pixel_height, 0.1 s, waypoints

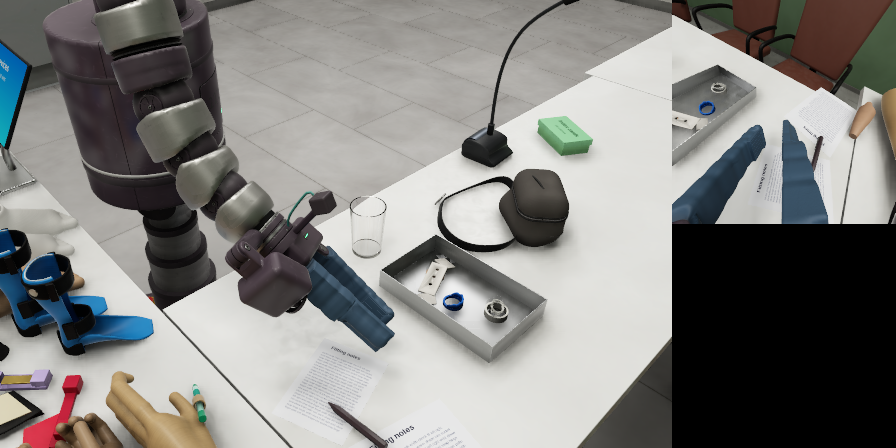R 56 591 537, 74 59 -34, -17 -32 -93, 32. Camera 673, 0 60 80, 100 0 0

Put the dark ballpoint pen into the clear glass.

R355371069498532473500
